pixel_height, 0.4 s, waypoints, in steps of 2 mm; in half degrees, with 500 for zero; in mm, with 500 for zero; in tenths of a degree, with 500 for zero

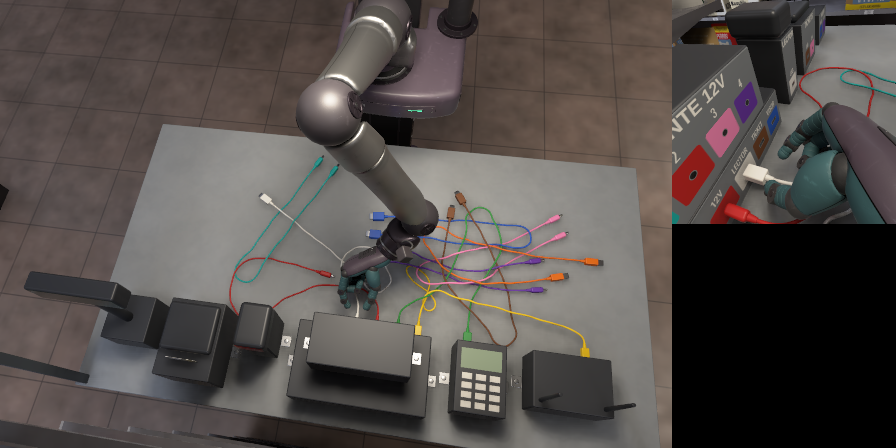R -27 1089 286, -9 72 -69, -99 -2 11, 13, tips 15 27 124, 15 67 125, 7 43 72, -10 39 64, -22 40 58. Base. Camera 1950, -6 91 40, 100 7 0

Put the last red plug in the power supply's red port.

R334278436499443501499t500500500i500500500m499500502r500501501l501500502 B500500500
